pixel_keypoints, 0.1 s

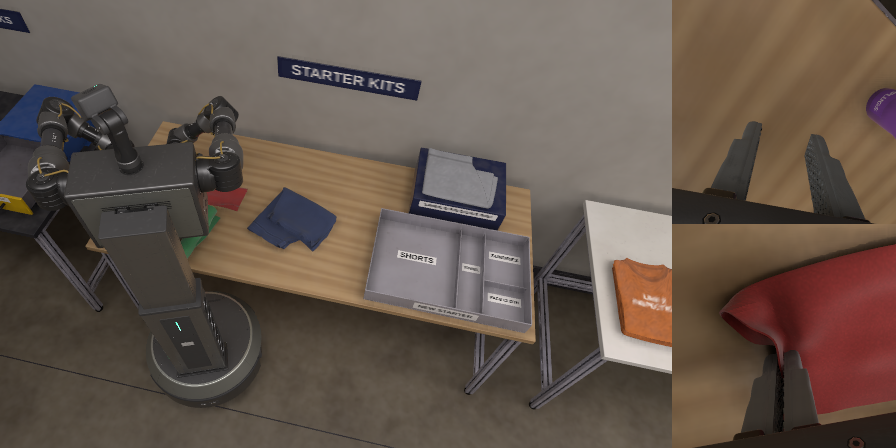R -618 -151 2125, 2 59 81, 98 15 -13, 3. L -821 -119 2002, -8 43 90, -18 -90 41, 36. Base. Camera 1681, 5 -58 -81

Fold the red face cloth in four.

R354421502359448501361449502 L294434500303447500303465500 B500500500
